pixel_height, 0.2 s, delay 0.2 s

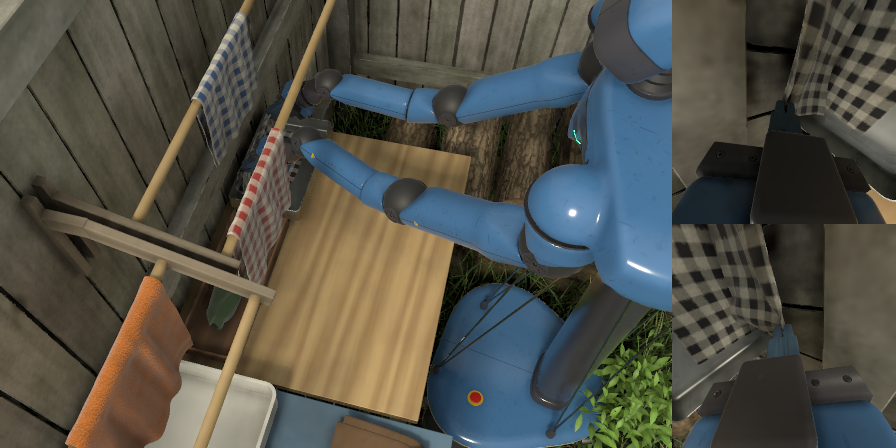R -235 1303 1189, -74 64 21, -62 -77 17, 2. L -289 1302 1002, -74 64 21, 62 77 -18, 2. Base. Camera 1423, -4 85 53, 100 5 0

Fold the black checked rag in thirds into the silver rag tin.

R270109122501500507499 L245164123502500507499 B500500500
